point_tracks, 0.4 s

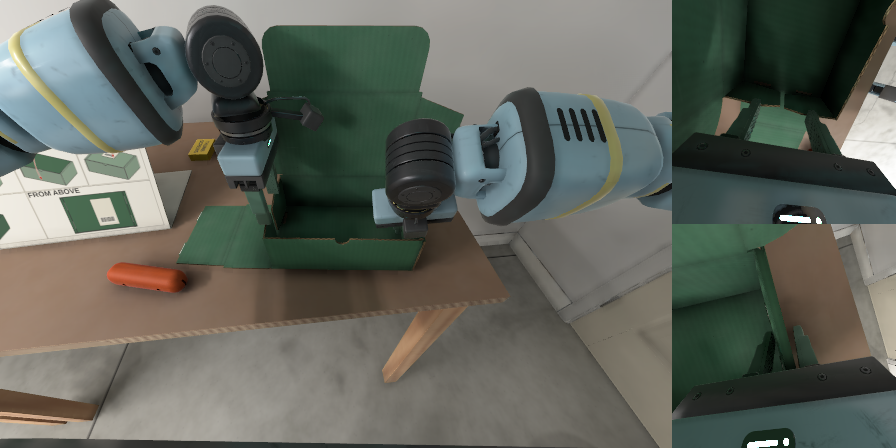R 134 4 457, 22 32 92, 97 -9 -20, 27. L -112 -38 411, 1 67 75, -2 75 -67, 63. Base. Camera 371, 0 -66 -75
0: (411.8, 198.4, 0.346)
1: (394.6, 226.3, 0.462)
2: (421.2, 224.0, 0.452)
10: (247.3, 132.3, 0.321)
11: (262.0, 218.6, 0.383)
12: (272.1, 184.3, 0.438)
base: (0.000, 0.000, 0.000)

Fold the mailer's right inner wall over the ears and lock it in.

0: (408.7, 209.4, 0.363)
1: (390.3, 232.6, 0.480)
2: (422.1, 229.8, 0.467)
10: (249.0, 139.3, 0.330)
11: (262.7, 222.5, 0.392)
12: (272.4, 188.5, 0.447)
